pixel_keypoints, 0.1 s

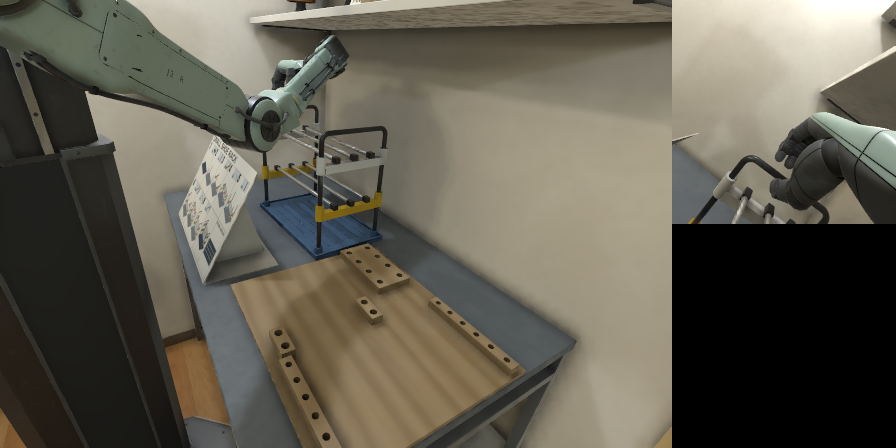R -164 -388 1047, -34 55 76, -49 -80 36, 26, tips 20 33 148, 31 79 150, 8 79 150, -13 48 79. Base. Camera 524, 5 -88 -46

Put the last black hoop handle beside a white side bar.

R451263463446327462438306469t500490500i500510500m500510500r500500500
